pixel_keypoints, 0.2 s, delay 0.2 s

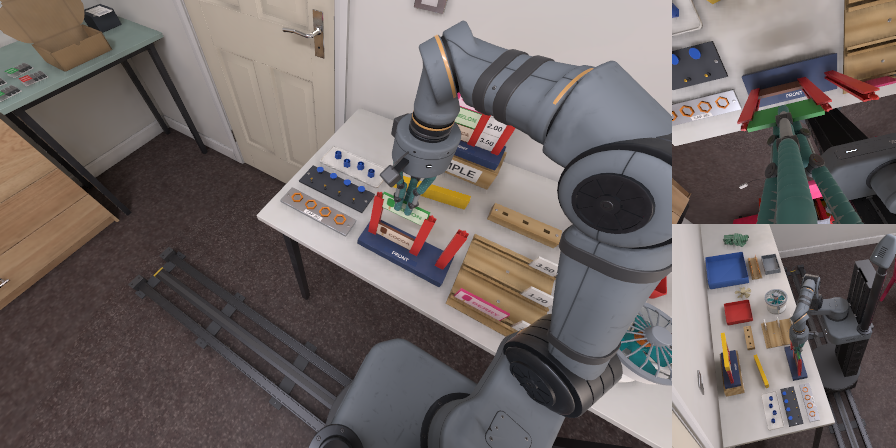R 149 -40 604, 1 55 84, 100 3 -3, 12. Base. Camera 670, 0 -54 -84

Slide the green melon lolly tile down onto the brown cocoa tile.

R573444596557494580568494581 B500500500
